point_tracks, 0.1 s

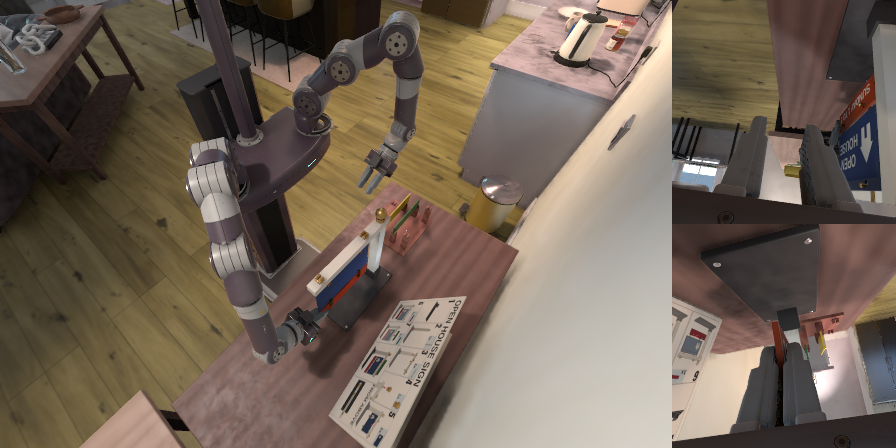R -44 277 944, 57 -18 80, -73 -55 40, 8. L 99 -125 1031, -52 79 33, 64 61 -46, 30. Base. Camera 1071, -2 -58 -81
0: (295.4, 328.8, 0.848)
1: (324.3, 314.1, 0.939)
2: (318.0, 308.2, 0.950)
10: (383.9, 156.4, 0.992)
11: (368.9, 190.6, 1.020)
12: (359.0, 182.5, 1.043)
base: (0.000, 0.000, 0.000)

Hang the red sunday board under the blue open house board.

0: (295.3, 329.1, 0.849)
1: (323.4, 313.6, 0.942)
2: (318.9, 309.4, 0.950)
10: (383.9, 156.4, 0.992)
11: (368.9, 190.5, 1.020)
12: (359.0, 182.5, 1.043)
